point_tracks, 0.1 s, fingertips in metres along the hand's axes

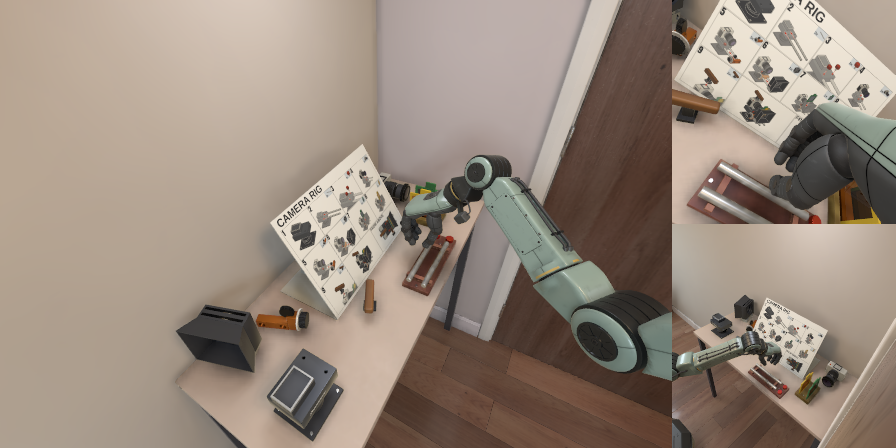R 225 44 853, 10 77 63, -81 -30 50, 16, tips 20 39 148, 27 74 150, 5 75 149, -16 76 145. Base. Camera 704, -10 -77 -63
0: (422.3, 203.1, 0.778)
1: (425.3, 241.7, 0.844)
2: (412.7, 237.3, 0.862)
3 thumb: (0.020, 0.039, 0.148)
4 index: (0.027, 0.074, 0.150)
5 middle: (0.005, 0.075, 0.149)
6 ring: (-0.016, 0.076, 0.145)
base: (0.000, 0.000, 0.000)

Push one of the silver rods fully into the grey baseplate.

0: (424.7, 204.6, 0.799)
1: (428.0, 242.1, 0.865)
2: (414.2, 237.8, 0.884)
3 thumb: (0.019, 0.037, 0.148)
4 index: (0.027, 0.076, 0.150)
